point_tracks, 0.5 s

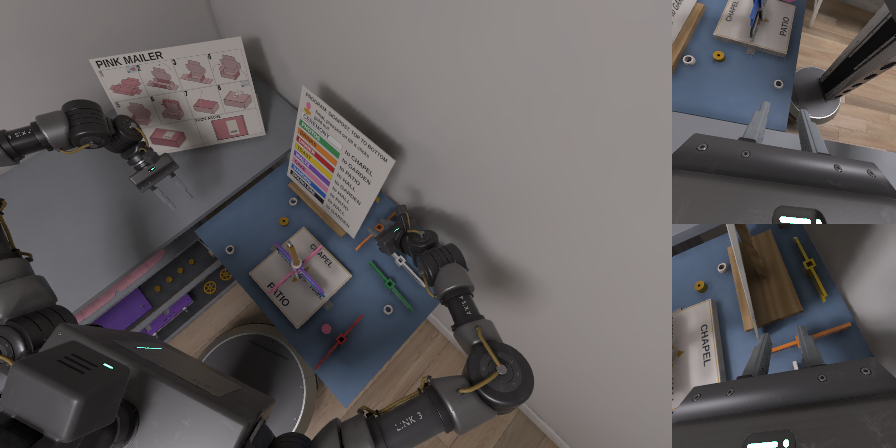R 124 7 948, -43 -26 86, 81 -54 24, 36. L -426 -63 877, 47 74 47, -72 64 -28, 39. Base. Camera 961, 2 -38 -92
0: (401.7, 237.5, 0.844)
1: (369.5, 230.7, 0.941)
2: (384.1, 220.4, 0.954)
10: (146.6, 163.5, 0.820)
11: (170.2, 206.6, 0.868)
12: (188.7, 193.3, 0.885)
base: (0.000, 0.000, 0.000)

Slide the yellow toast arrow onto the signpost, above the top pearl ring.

0: (400.4, 208.8, 0.895)
1: (371.0, 204.0, 0.994)
2: (385.6, 195.5, 1.006)
10: (146.6, 163.5, 0.821)
11: (170.2, 206.6, 0.869)
12: (188.6, 193.3, 0.885)
